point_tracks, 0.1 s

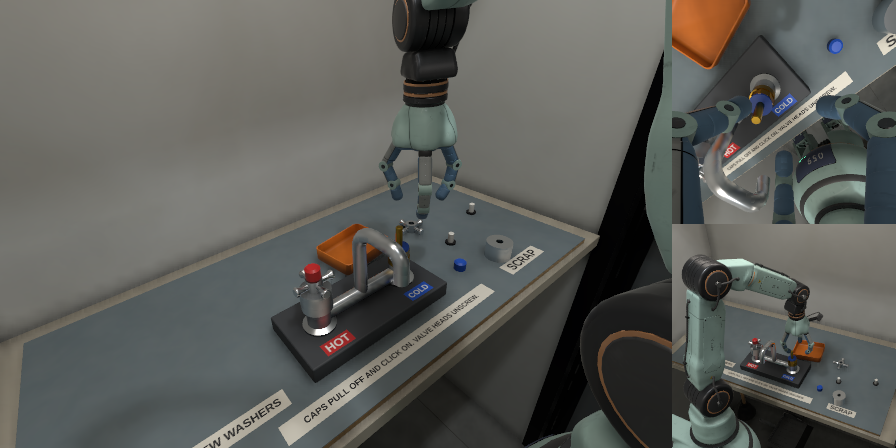R 135 -42 566, 8 85 52, 79 26 -55, 63, tips 0 -40 146, 34 20 147, -34 20 147. Base. Camera 456, -8 -86 -51
0: (422.8, 122.0, 0.504)
1: (396.1, 191.4, 0.589)
2: (444.1, 202.7, 0.543)
3: (0.000, -0.040, 0.146)
4: (0.034, 0.020, 0.147)
5: (-0.034, 0.020, 0.147)
base: (0.000, 0.000, 0.000)

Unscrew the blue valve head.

0: (407.3, 118.9, 0.493)
1: (386.7, 187.7, 0.584)
2: (425.8, 204.5, 0.525)
4: (0.035, 0.020, 0.147)
